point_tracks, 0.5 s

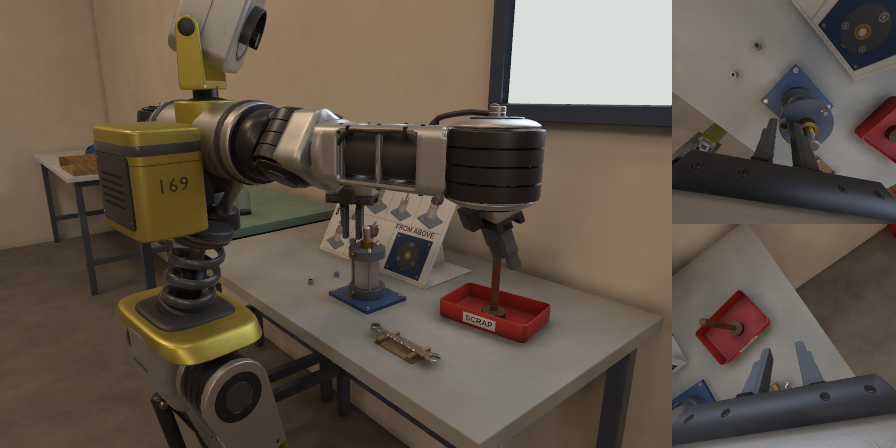R 282 55 818, 41 84 35, 27 25 -93, 32. L 38 21 1125, 2 96 27, 93 8 -35, 20. Base. Camera 473, -2 -96 -26
0: (482.5, 193.5, 0.776)
1: (495.5, 250.9, 0.842)
2: (514.1, 260.9, 0.793)
10: (350.9, 180.4, 1.093)
11: (359.8, 233.0, 1.117)
12: (343.2, 231.5, 1.132)
base: (0.000, 0.000, 0.000)

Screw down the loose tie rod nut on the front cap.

0: (482.5, 193.5, 0.776)
1: (495.5, 251.0, 0.842)
2: (514.1, 261.0, 0.793)
10: (350.8, 182.7, 1.094)
11: (359.0, 233.1, 1.135)
12: (343.8, 235.8, 1.117)
